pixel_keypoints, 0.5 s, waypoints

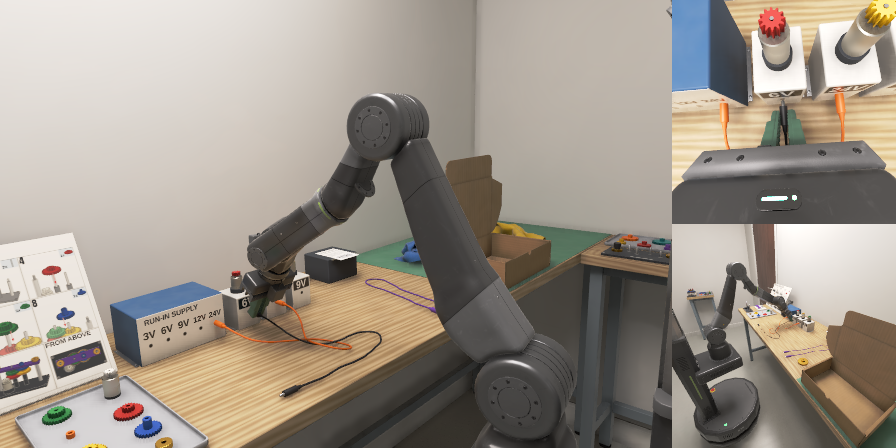R -183 199 1171, -35 76 55, 71 -18 69, 10. Base. Camera 476, -4 -98 -20

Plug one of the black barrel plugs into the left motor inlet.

R431570509413627512420623506 B500500500
